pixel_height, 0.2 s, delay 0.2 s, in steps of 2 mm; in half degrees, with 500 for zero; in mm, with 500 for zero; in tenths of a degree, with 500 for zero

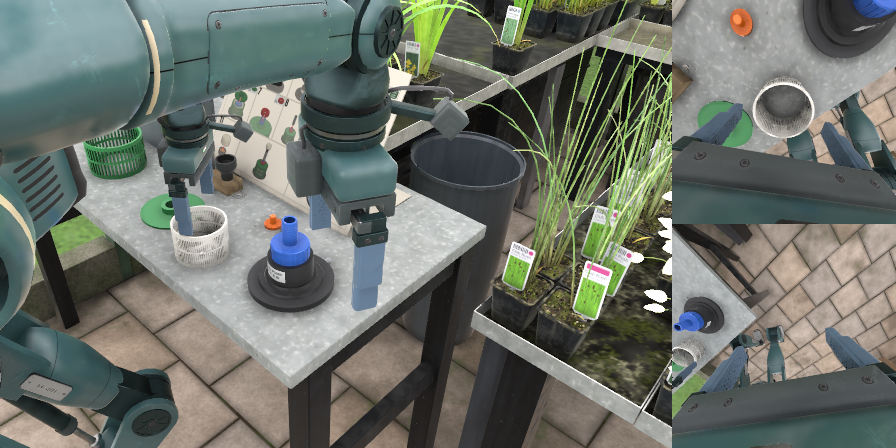R 12 332 417, 0 100 0, 33 0 -94, 110. L -214 534 786, 0 100 0, -10 0 -100, 110. Base. Camera 1409, 1 58 81, 100 -2 0

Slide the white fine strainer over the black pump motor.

R339252538 L196208434500500500500 B500500500
